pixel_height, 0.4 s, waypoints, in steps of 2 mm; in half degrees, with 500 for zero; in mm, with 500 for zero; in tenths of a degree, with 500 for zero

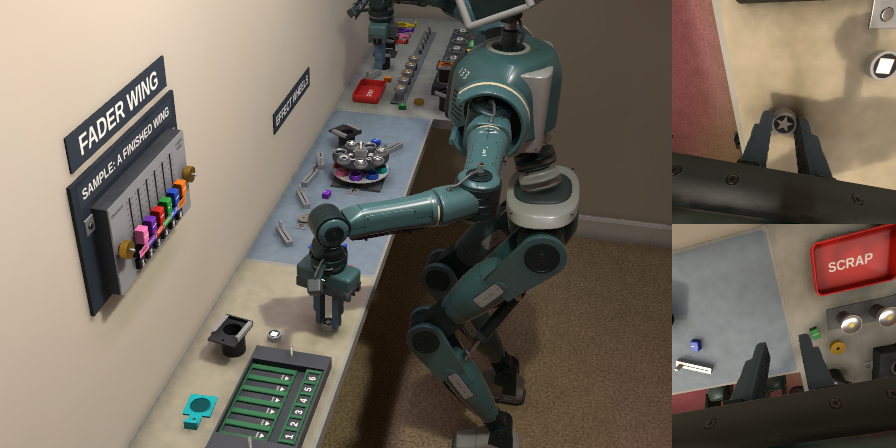R 119 867 2256, 1 100 0, 23 0 97, 32. L -17 1000 1277, -1 100 1, -87 -1 49, 24. Base. Camera 1885, 0 53 85, 100 0 0

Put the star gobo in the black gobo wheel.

R379061509 L327282479500501500491 B500500500
